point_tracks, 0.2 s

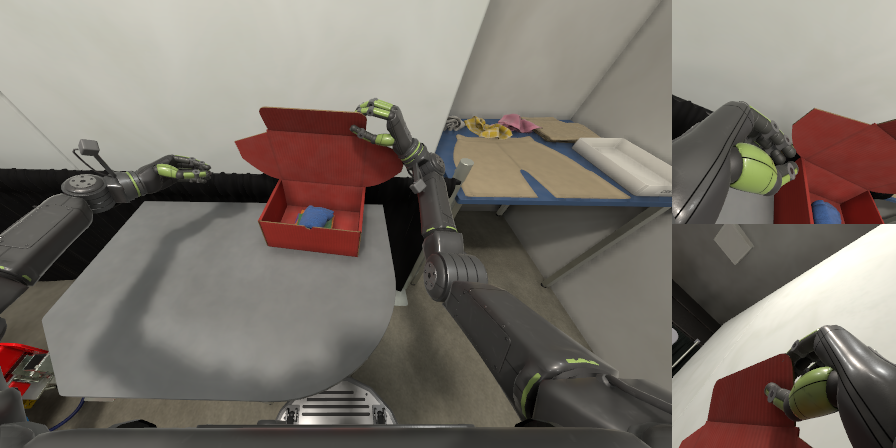R 48 -238 527, -96 -21 17, 0 -63 -78, 11, tips 22 37 123, 20 66 126, 4 60 125, -13 61 122, -27 63 109. L -349 -140 594, 95 4 32, 19 72 -67, 3, tips 15 -38 124, 21 -57 125, 4 -56 125, -12 -57 121, -28 -59 109. Base. Head 0 48. Camera 1360, 0 -67 -74
0: (407.5, 128.7, 0.506)
1: (355.1, 128.1, 0.539)
2: (356.0, 115.3, 0.515)
3: (0.022, 0.037, 0.123)
4: (0.020, 0.066, 0.126)
5: (0.004, 0.060, 0.125)
6: (-0.013, 0.061, 0.122)
7: (-0.027, 0.063, 0.109)
10: (148.5, 164.3, 0.555)
11: (202.6, 172.6, 0.586)
12: (204.3, 167.6, 0.602)
13: (0.015, -0.038, 0.124)
14: (0.021, -0.057, 0.125)
15: (0.004, -0.056, 0.125)
16: (-0.012, -0.057, 0.121)
17: (-0.028, -0.059, 0.109)
base: (0.000, 0.000, 0.000)
head: (-0.001, 0.837)

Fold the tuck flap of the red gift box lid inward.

0: (407.2, 129.1, 0.507)
1: (354.9, 128.4, 0.540)
2: (355.8, 115.5, 0.516)
3: (0.015, 0.035, 0.124)
4: (0.021, 0.062, 0.125)
6: (-0.013, 0.060, 0.122)
7: (-0.027, 0.062, 0.109)
13: (0.015, -0.037, 0.124)
14: (0.021, -0.056, 0.125)
16: (-0.012, -0.058, 0.121)
